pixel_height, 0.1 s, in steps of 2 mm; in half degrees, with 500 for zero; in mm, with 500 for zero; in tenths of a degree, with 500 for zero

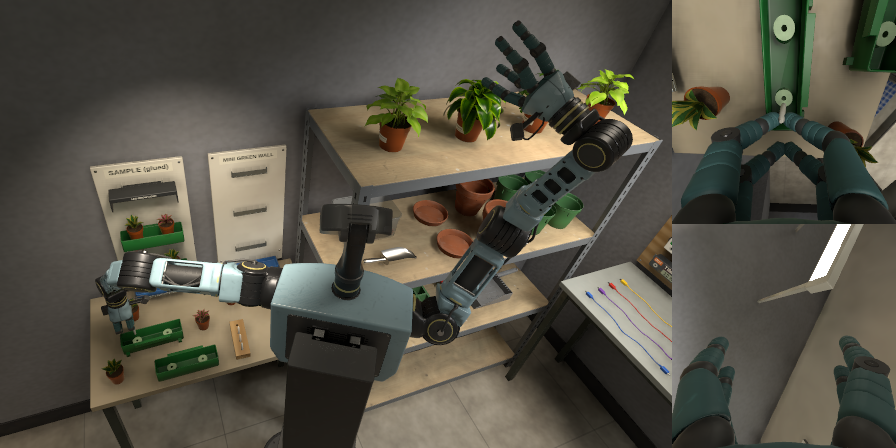R 321 264 776, -69 -33 65, -23 -75 -62, 112, tips 19 -66 131, 19 66 131, -19 66 131, -19 -66 131. L -560 1307 894, 0 100 1, 40 1 -92, 1, tips 19 6 131, 19 -11 131, -19 -5 131, -19 6 130. Base. Camera 1421, 7 66 75, 99 -11 0

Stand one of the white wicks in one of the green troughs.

R502058578i500500500m500500500 L126328053502499500499t500491496i500514494m500512494r500489494 B500500500
